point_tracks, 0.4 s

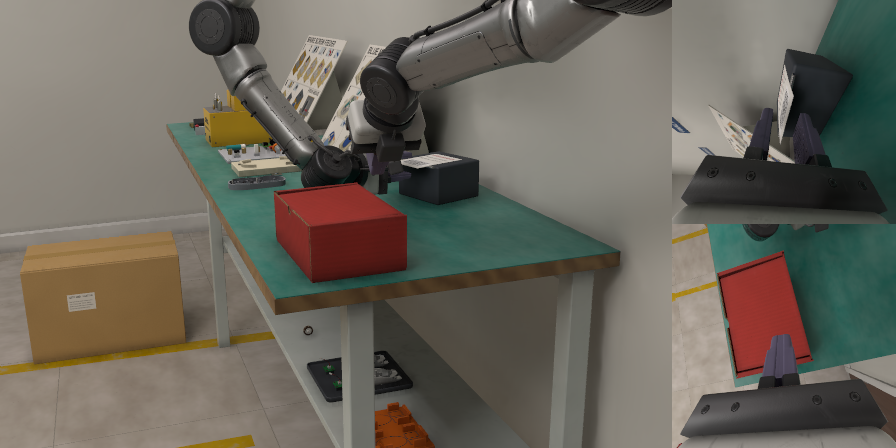R 57 -93 1113, -12 53 84, 98 -8 19, 0. L 124 -114 1491, 82 -12 56, -2 97 25, 28. Base. Camera 395, -3 -96 -28
0: (389.8, 103.0, 1.012)
1: (368.3, 158.7, 1.111)
2: (381.9, 157.8, 1.115)
10: (349.0, 168.7, 1.424)
11: (399.1, 175.9, 1.497)
12: (400.2, 151.1, 1.485)
base: (0.000, 0.000, 0.000)

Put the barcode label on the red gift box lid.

0: (389.9, 103.0, 1.012)
1: (368.2, 158.7, 1.111)
2: (382.2, 157.8, 1.115)
10: (354.7, 167.5, 1.430)
11: (404.6, 167.6, 1.500)
12: (405.1, 157.3, 1.495)
